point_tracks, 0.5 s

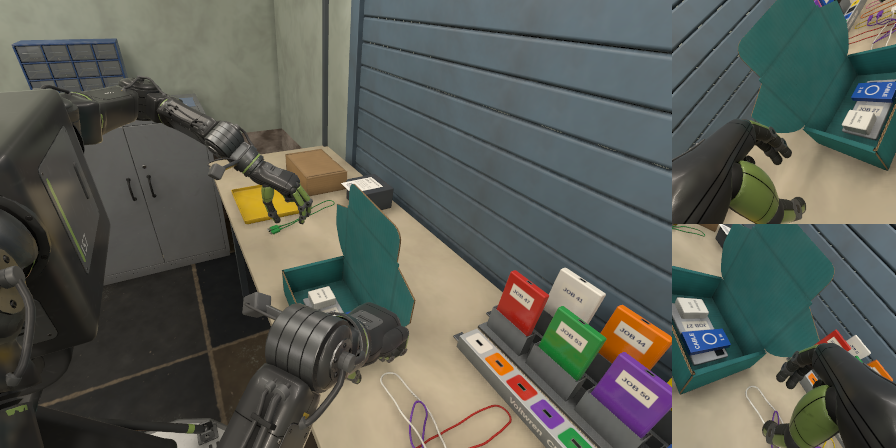R 46 198 521, 12 76 63, 57 -58 58, 47, tips 15 16 124, 24 78 126, 6 77 125, -10 40 66, -21 39 59. L -110 -16 835, 16 82 55, -97 4 23, 47, tips 15 -15 125, 24 -78 126, 6 -77 126, -10 -40 66, -21 -39 60. Base. Camera 592, 2 -84 -55
0: (360.5, 307.1, 0.445)
1: (354.3, 375.6, 0.502)
2: (377.8, 339.6, 0.541)
3: (0.015, 0.016, 0.124)
4: (0.024, 0.078, 0.126)
5: (0.006, 0.077, 0.125)
6: (-0.010, 0.040, 0.066)
7: (-0.021, 0.039, 0.059)
10: (275.5, 170.5, 0.769)
11: (275.2, 217.0, 0.842)
12: (302.0, 215.8, 0.827)
13: (0.015, -0.015, 0.125)
14: (0.024, -0.078, 0.126)
15: (0.006, -0.077, 0.126)
16: (-0.010, -0.040, 0.066)
17: (-0.021, -0.039, 0.060)
base: (0.000, 0.000, 0.000)

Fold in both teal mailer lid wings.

0: (374.6, 298.1, 0.439)
1: (390.7, 369.2, 0.490)
2: (385.4, 326.8, 0.541)
5: (0.006, 0.078, 0.125)
10: (281.7, 163.2, 0.770)
11: (291.0, 203.5, 0.863)
12: (308.9, 210.1, 0.819)
13: (0.015, -0.016, 0.125)
17: (-0.021, -0.039, 0.059)
